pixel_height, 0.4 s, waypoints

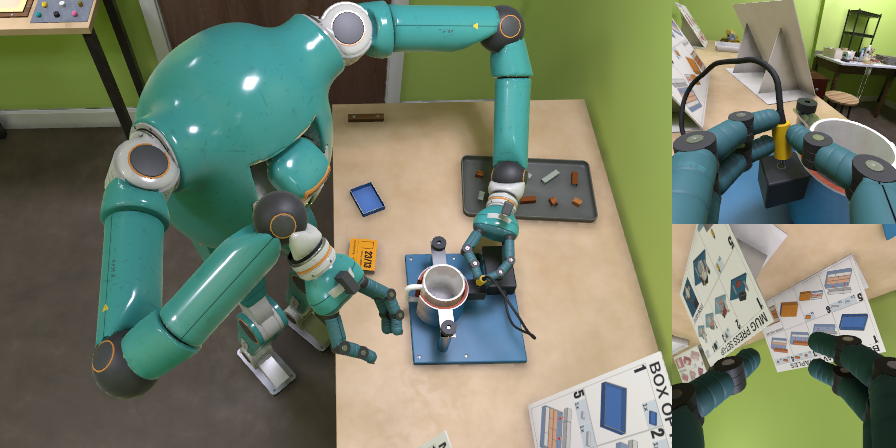R 47 886 379, 56 71 -42, 59 1 81, 36, tips 0 -27 146, 12 26 147, -12 26 147. L 266 1131 617, -33 9 -94, -94 -8 33, 5, tips 0 10 144, 12 -12 146, -12 -13 147. Base. Camera 1262, -1 84 55, 100 2 0

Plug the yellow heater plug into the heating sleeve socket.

R378339376500500500499t500500499i500501500m500500500 L480273130485487490495t500483491i500516492m500518492
